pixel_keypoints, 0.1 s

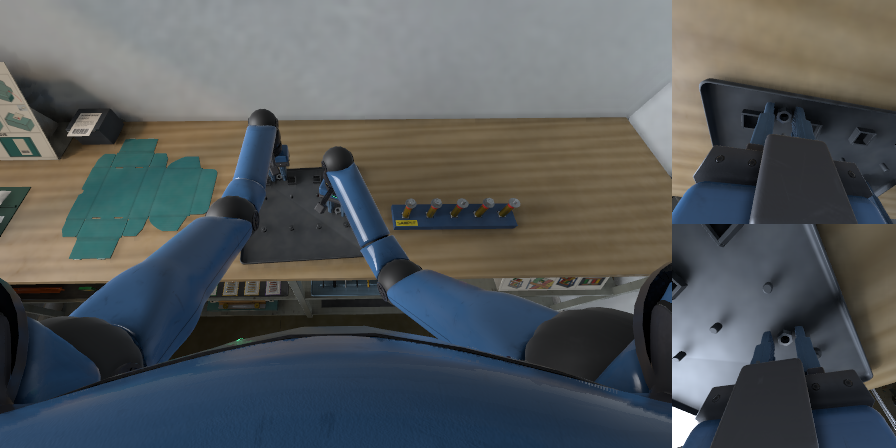R 5 -47 861, 1 47 88, 94 30 -17, 32. L -194 -164 925, 0 47 88, 100 -6 3, 28. Base. Camera 756, 0 -47 -88

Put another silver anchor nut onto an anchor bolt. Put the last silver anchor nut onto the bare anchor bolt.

R501443500498475497503478503 L435390500445426500439428501 B500500500
